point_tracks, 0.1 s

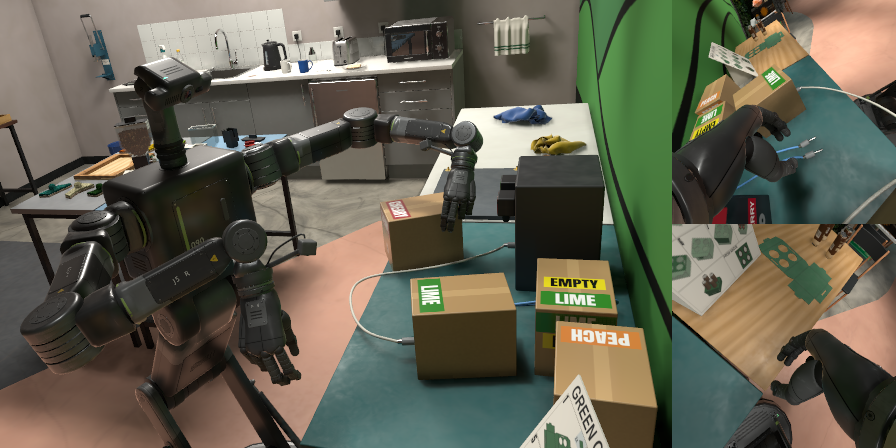R -73 231 973, 33 70 63, -4 68 -73, 32, tips 15 23 124, 24 71 125, 7 70 125, -10 40 66, -21 39 59. L 285 -3 1475, -5 90 43, 24 -41 88, 35, tips 15 -22 124, 23 -72 125, 7 -72 125, -10 -40 66, -21 -39 60. Base. Camera 857, -13 -90 -42
0: (262.2, 318.0, 0.898)
1: (292.8, 347.9, 0.992)
2: (289.9, 374.4, 0.954)
3: (0.015, 0.023, 0.124)
4: (0.024, 0.071, 0.125)
5: (0.007, 0.070, 0.125)
6: (-0.010, 0.040, 0.066)
7: (-0.021, 0.039, 0.059)
10: (453.6, 177.6, 1.423)
11: (448.0, 217.3, 1.500)
12: (446.4, 226.2, 1.451)
13: (0.015, -0.022, 0.124)
14: (0.023, -0.072, 0.125)
15: (0.007, -0.072, 0.125)
16: (-0.010, -0.040, 0.066)
17: (-0.021, -0.039, 0.060)
base: (0.000, 0.000, 0.000)

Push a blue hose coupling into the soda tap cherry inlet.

0: (262.0, 317.2, 0.898)
1: (292.6, 347.2, 0.993)
2: (289.7, 373.7, 0.955)
4: (0.023, 0.071, 0.126)
6: (-0.010, 0.041, 0.066)
7: (-0.021, 0.039, 0.060)
10: (453.4, 177.3, 1.425)
11: (447.8, 217.1, 1.501)
12: (446.2, 225.9, 1.452)
13: (0.015, -0.021, 0.124)
14: (0.024, -0.072, 0.125)
base: (0.007, -0.030, -0.004)
